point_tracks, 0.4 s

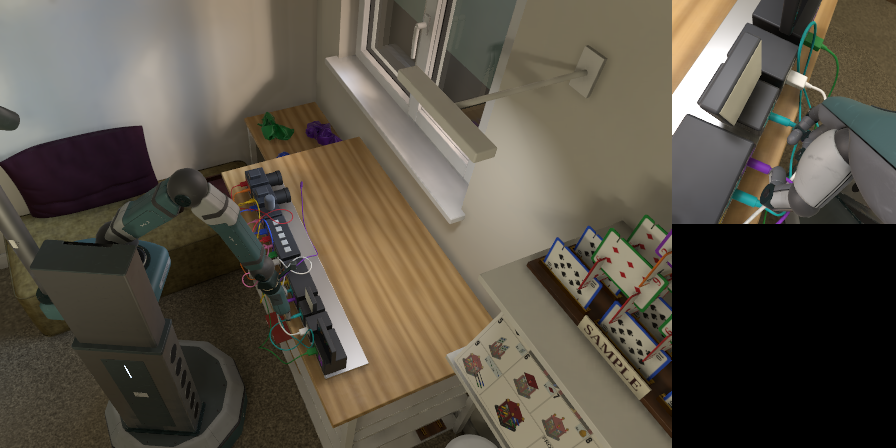R -163 257 1755, 9 9 99, 20 97 -11, 18, tips 17 26 106, 16 75 106, 7 43 73. Base. Camera 2351, 4 -66 -75
0: (278.7, 302.2, 1.636)
1: (284.8, 294.6, 1.757)
2: (287.0, 305.9, 1.753)
3: (0.017, 0.026, 0.106)
4: (0.016, 0.075, 0.106)
5: (0.007, 0.043, 0.073)
base: (0.000, 0.000, 0.000)

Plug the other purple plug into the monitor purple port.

0: (269.5, 283.4, 1.578)
1: (275.5, 278.1, 1.699)
2: (278.6, 288.3, 1.695)
3: (0.017, 0.027, 0.106)
4: (0.017, 0.067, 0.107)
5: (0.007, 0.044, 0.074)
